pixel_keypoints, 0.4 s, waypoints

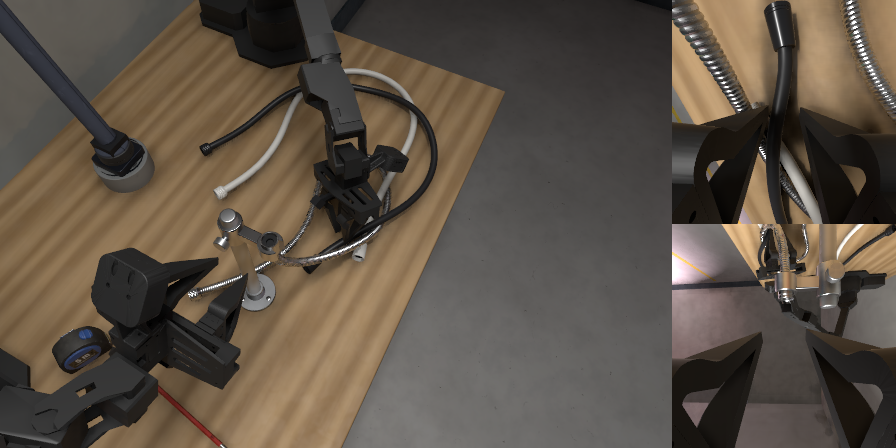R -117 52 513, 46 -52 72, -87 -42 26, 38. L 14 12 844, 0 75 66, -51 -57 65, 27. Camera 781, 1 -49 -87

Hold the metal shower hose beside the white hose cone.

R305691500410588501370555499 L507444517499515515512538515
